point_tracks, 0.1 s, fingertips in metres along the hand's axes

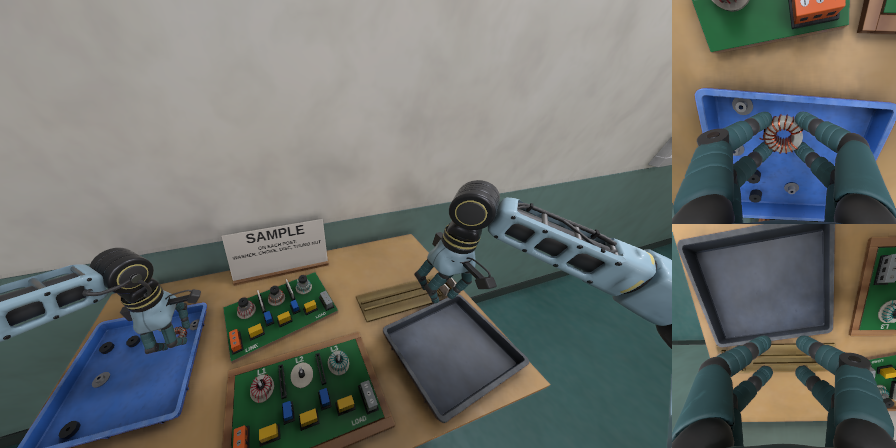R 231 147 504, 0 81 58, -96 16 -23, 24, tips 19 -20 131, 19 20 131, -19 20 131, -19 -21 131. L -379 261 527, 0 81 58, 31 56 -77, 22, tips 19 19 130, 19 -20 131, -19 -20 131, -19 19 131. Base. Camera 590, 0 -81 -58
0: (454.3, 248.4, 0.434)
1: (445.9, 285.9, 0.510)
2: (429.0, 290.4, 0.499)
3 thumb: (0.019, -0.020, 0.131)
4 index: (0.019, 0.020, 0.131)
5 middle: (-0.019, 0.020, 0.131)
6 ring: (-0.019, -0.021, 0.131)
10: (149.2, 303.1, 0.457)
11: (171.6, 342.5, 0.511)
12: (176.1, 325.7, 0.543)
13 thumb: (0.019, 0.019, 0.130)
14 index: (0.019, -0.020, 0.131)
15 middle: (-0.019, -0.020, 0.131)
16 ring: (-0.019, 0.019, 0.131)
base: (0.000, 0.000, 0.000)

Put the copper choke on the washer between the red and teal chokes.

0: (454.3, 248.3, 0.435)
1: (445.8, 285.8, 0.510)
2: (429.0, 290.3, 0.500)
4 index: (0.019, 0.021, 0.131)
10: (159.6, 299.8, 0.440)
11: (184.8, 336.7, 0.502)
12: (182.5, 327.6, 0.519)
13 thumb: (0.018, 0.008, 0.127)
14 index: (0.019, -0.001, 0.124)
15 middle: (-0.019, -0.001, 0.124)
16 ring: (-0.019, 0.001, 0.124)
